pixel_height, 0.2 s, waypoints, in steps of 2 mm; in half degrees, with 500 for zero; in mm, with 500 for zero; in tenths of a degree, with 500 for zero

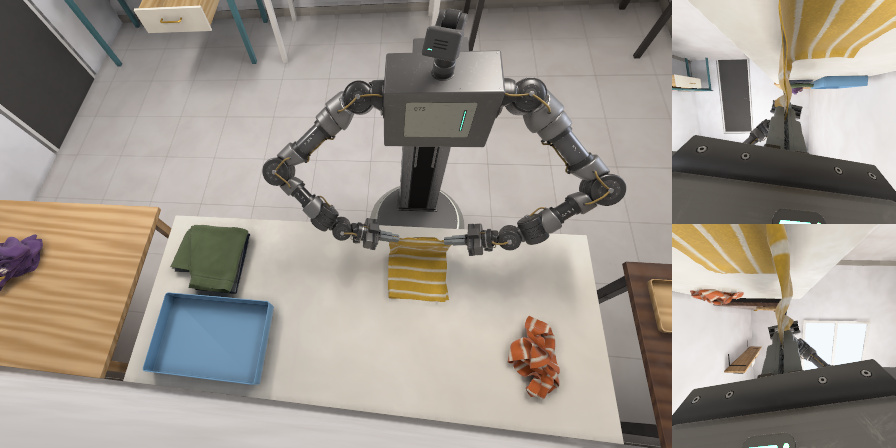R 63 1322 554, 95 30 -11, 4 23 97, 3. L 253 1325 535, -94 33 12, -20 -23 -95, 3. Base. Camera 2270, -11 90 43, 99 12 0

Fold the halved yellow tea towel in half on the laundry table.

R394241482517506493497 L448244480518494503501 B500500500
